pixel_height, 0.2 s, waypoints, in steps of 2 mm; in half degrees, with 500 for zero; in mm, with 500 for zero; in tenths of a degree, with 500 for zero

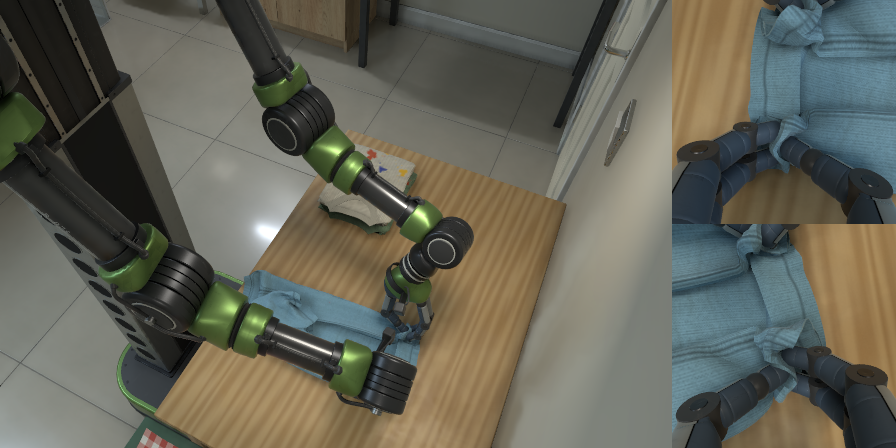R 88 1005 368, 34 92 20, 83 -20 -52, 0, tips 0 -4 141, 12 7 144, -12 7 144. L 136 1005 474, 4 92 -39, -92 19 34, 0, tips 0 5 142, 12 -9 145, -12 -9 145. Base. Camera 1805, 0 81 59, 100 1 0

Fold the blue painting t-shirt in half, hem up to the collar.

R384380401499500498500t500521487i500481490m500480490 L405328401499500498500t500478486i500521489m500521489 B500500500
